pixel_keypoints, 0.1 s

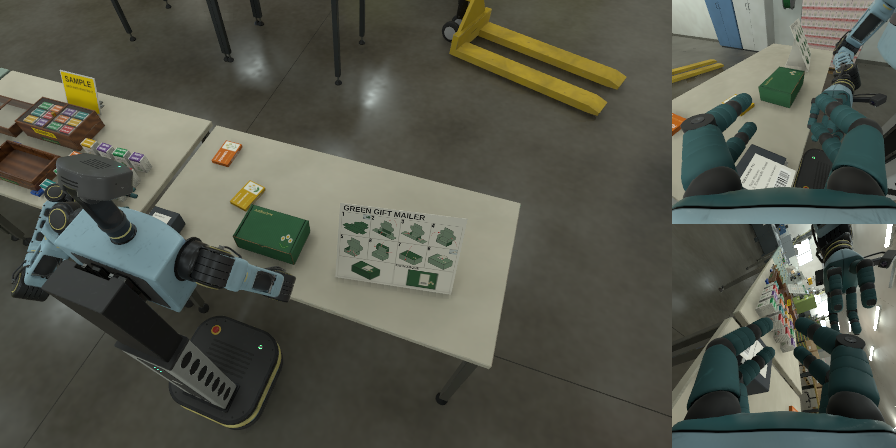R -657 40 1461, -86 -36 37, 9 -81 -58, 22, tips 19 -19 131, 19 19 131, -19 19 131, -19 -19 131. L -711 -74 1429, 98 9 17, 2 83 -56, 65, tips 18 40 131, 19 -41 131, -19 -41 131, -19 41 131. Base. Camera 2190, -4 -56 -83

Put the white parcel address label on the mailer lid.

R339538509317526511314509506t500500500i500500500m500500500r500500500 L257461499291481500297452500t500500500i500500500m500500500r500500500 B500500500
